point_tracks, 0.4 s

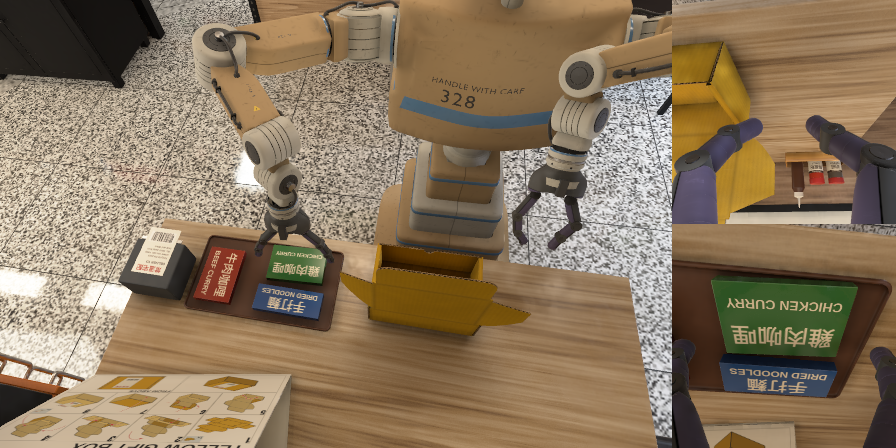R -92 70 919, 5 67 74, 99 8 -14, 126, tips 0 -82 142, 0 81 143. L 386 30 792, -8 89 45, 97 17 -18, 36, tips 0 27 146, 0 -26 147. Base. Camera 882, -8 -50 -86
0: (285.7, 218.2, 0.830)
1: (261.6, 251.9, 0.929)
2: (325.8, 257.8, 0.908)
3: (0.000, -0.082, 0.142)
4: (0.000, 0.081, 0.143)
10: (557.4, 180.0, 0.738)
11: (553.1, 241.6, 0.787)
12: (522.1, 236.3, 0.797)
13: (0.000, 0.027, 0.146)
14: (0.000, -0.026, 0.147)
base: (0.000, 0.000, 0.000)

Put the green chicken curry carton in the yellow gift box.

0: (288.5, 226.1, 0.863)
1: (266.2, 257.8, 0.963)
2: (325.8, 263.7, 0.942)
3: (0.000, -0.068, 0.146)
4: (0.000, 0.068, 0.147)
10: (557.3, 180.1, 0.738)
11: (553.3, 241.8, 0.787)
12: (521.8, 236.4, 0.797)
